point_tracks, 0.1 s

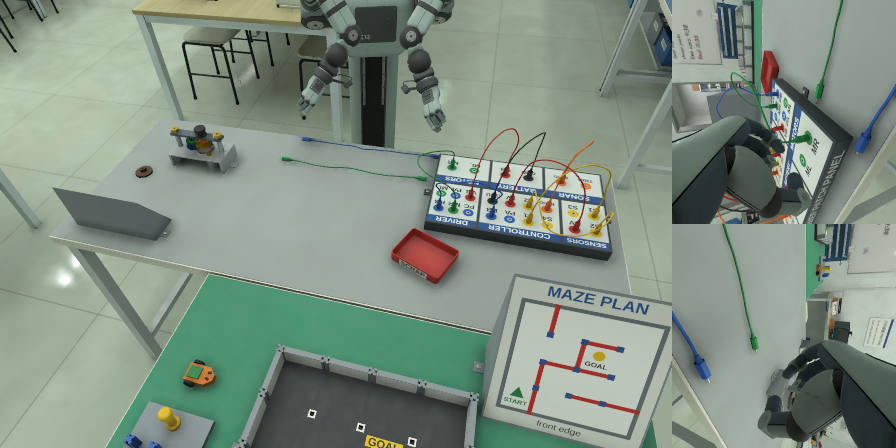R -107 -364 1463, -53 45 72, -27 71 -65, 14, tips 14 20 90, 14 58 92, 5 37 62, -8 34 55. L 318 -292 1363, 61 64 46, 27 -72 64, 17, tips 14 -19 90, 14 -60 92, 5 -37 62, -8 -34 55. Base. Camera 925, -5 -68 -73
0: (320.8, 85.7, 1.377)
1: (303.7, 107.6, 1.474)
2: (300.3, 113.5, 1.452)
3: (0.014, 0.020, 0.090)
4: (0.014, 0.058, 0.092)
5: (0.005, 0.037, 0.062)
6: (-0.008, 0.034, 0.055)
10: (419.6, 95.2, 1.307)
11: (441.3, 122.4, 1.375)
12: (439.8, 129.5, 1.351)
13: (0.014, -0.019, 0.090)
14: (0.014, -0.060, 0.092)
15: (0.005, -0.037, 0.062)
16: (-0.008, -0.034, 0.055)
base: (0.000, 0.000, 0.000)

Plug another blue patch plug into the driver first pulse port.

0: (324.9, 100.4, 1.410)
1: (305.0, 118.3, 1.504)
2: (301.6, 124.3, 1.482)
4: (0.014, 0.058, 0.091)
10: (414.9, 109.6, 1.346)
11: (440.0, 133.6, 1.404)
12: (438.5, 140.7, 1.380)
14: (0.014, -0.060, 0.091)
